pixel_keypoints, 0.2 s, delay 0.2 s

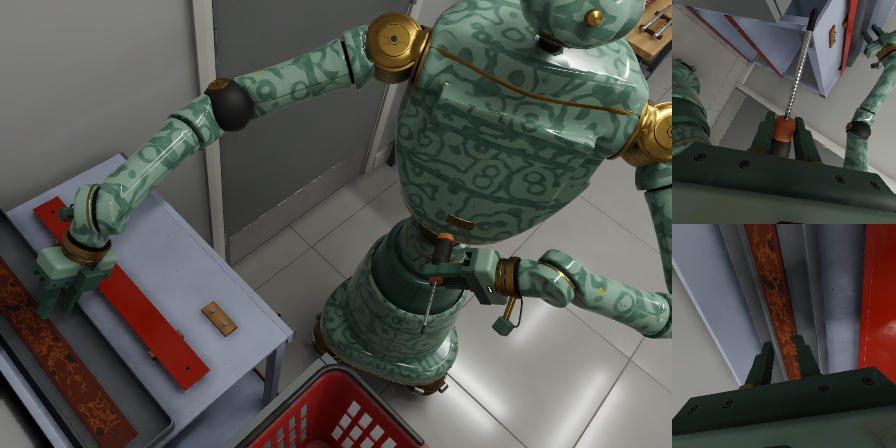R -464 138 873, -53 77 35, 47 -8 88, 30. L 177 94 952, -82 4 56, -47 -60 -65, 26. Base. Camera 1838, 14 -57 -81

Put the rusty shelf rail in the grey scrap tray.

R257509480224600499269574520 L662578500595572509599580491 B500500500
